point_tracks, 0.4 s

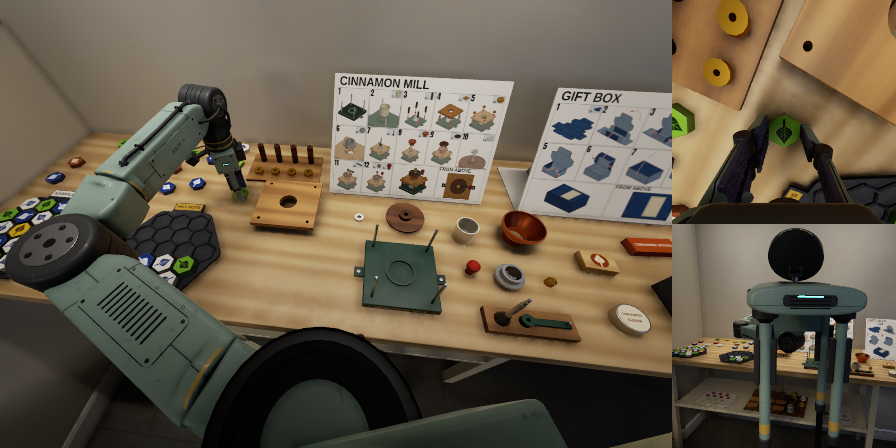R -273 -97 732, 0 62 79, 37 73 -57, 41. Base. Head -10 52. Camera 540, 0 -62 -79
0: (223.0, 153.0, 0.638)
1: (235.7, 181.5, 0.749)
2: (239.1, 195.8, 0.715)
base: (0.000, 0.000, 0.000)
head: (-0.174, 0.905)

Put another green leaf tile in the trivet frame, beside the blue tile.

0: (223.0, 152.8, 0.637)
1: (235.9, 182.5, 0.746)
2: (238.7, 194.4, 0.717)
